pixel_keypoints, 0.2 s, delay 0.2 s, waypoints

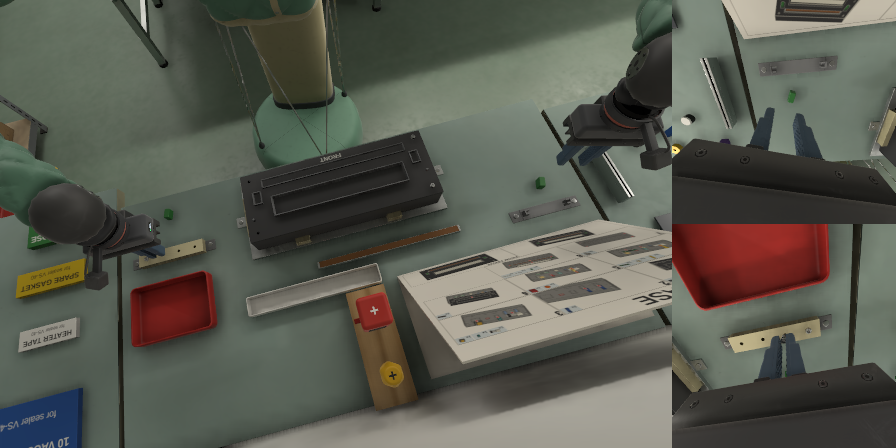R -370 56 674, 9 34 94, -96 26 -1, 8. L 437 -121 605, 9 34 94, -99 -4 10, 28. Camera 665, -8 -34 -94

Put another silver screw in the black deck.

R312484406356517422346521422 L782337500722400500749400500
